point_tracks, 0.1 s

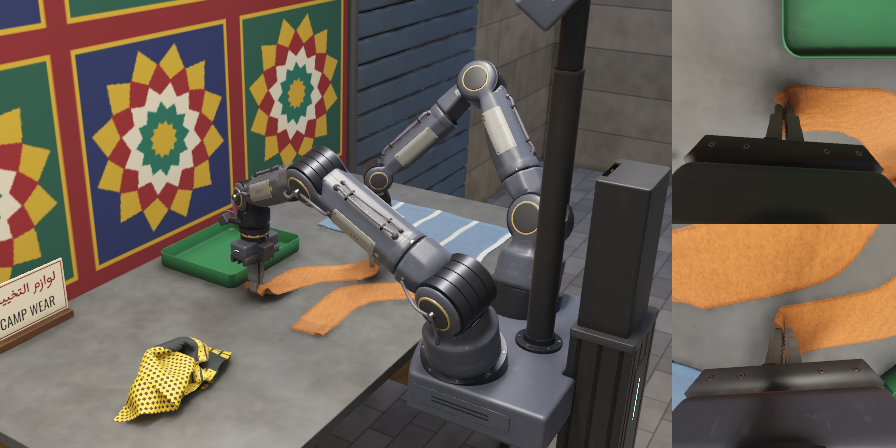R 95 92 2039, -1 92 39, -100 -1 0, 3. L -183 140 1921, -1 92 39, 62 -30 72, 4. Base. Camera 1714, 1 -92 -39
0: (375.4, 215.1, 1.992)
1: (378.7, 260.7, 2.039)
2: (369.2, 260.6, 2.039)
10: (253.7, 236.1, 1.874)
11: (259.0, 282.1, 1.930)
12: (251.6, 285.8, 1.913)
base: (0.000, 0.000, 0.000)

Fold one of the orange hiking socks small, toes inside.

0: (385.2, 209.5, 1.968)
1: (387.6, 255.7, 2.015)
2: (379.3, 255.7, 2.015)
10: (263.6, 231.6, 1.844)
11: (268.9, 278.2, 1.901)
12: (261.1, 282.4, 1.882)
